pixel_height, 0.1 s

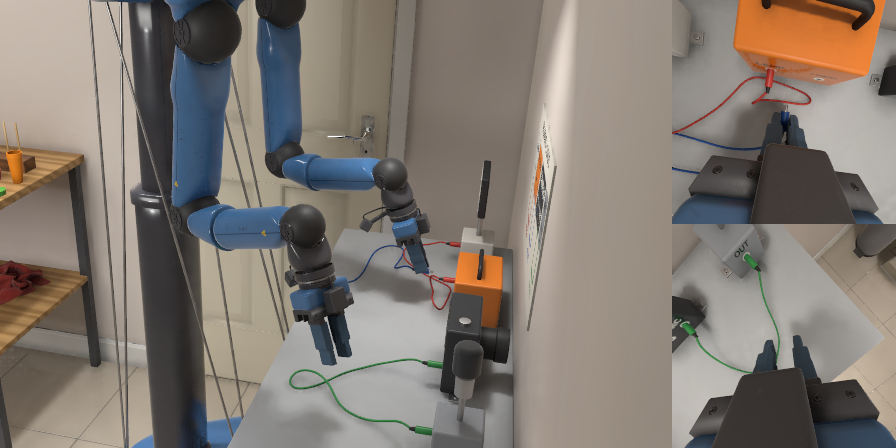R 26 687 1030, 28 92 -28, -72 1 -70, 26. L 220 726 1450, 37 92 -9, -22 0 -98, 11. Base. Camera 812, 2 40 92, 100 -4 0

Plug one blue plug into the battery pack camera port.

R335353124 L422270078500500500489 B500500500
